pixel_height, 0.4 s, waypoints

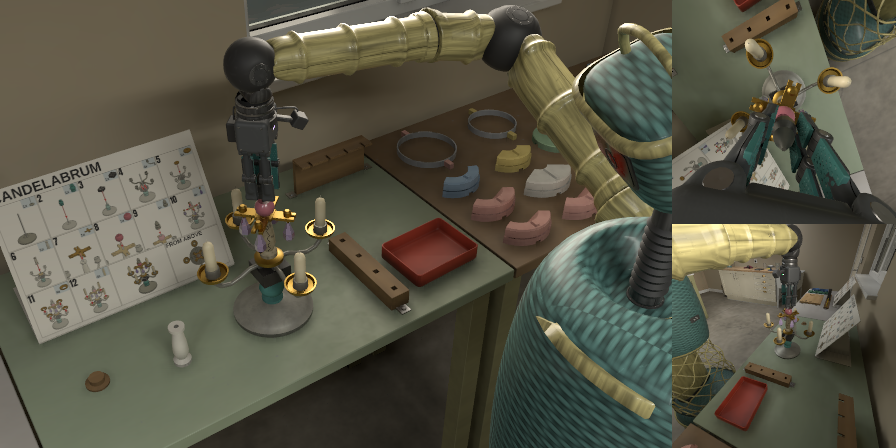R -141 757 1106, 1 100 0, -15 1 -99, 27. Camera 1062, -1 61 79, 100 1 0

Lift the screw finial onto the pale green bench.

R261178314500512500494
